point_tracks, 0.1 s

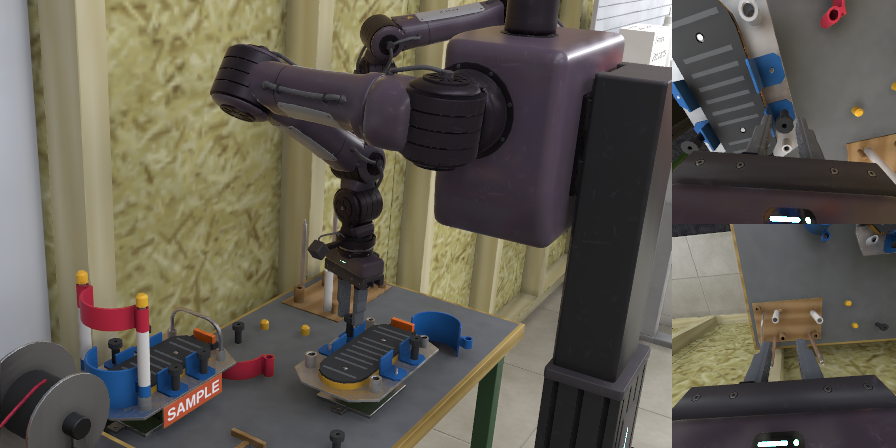R 68 -100 1695, -6 94 34, -54 26 -80, 31. L 27 161 1477, -5 94 34, -60 -31 74, 31. Base. Camera 760, 5 -94 -34
0: (372.3, 116.9, 1.654)
1: (374.4, 171.7, 1.716)
2: (361.7, 177.0, 1.675)
10: (354.1, 250.8, 1.436)
11: (341.4, 307.5, 1.496)
12: (358.7, 318.5, 1.458)
base: (0.000, 0.000, 0.000)

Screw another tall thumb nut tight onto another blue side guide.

0: (372.2, 117.0, 1.654)
1: (374.3, 171.7, 1.716)
2: (361.6, 177.1, 1.675)
10: (354.3, 251.0, 1.436)
11: (346.8, 311.1, 1.485)
12: (353.6, 315.4, 1.470)
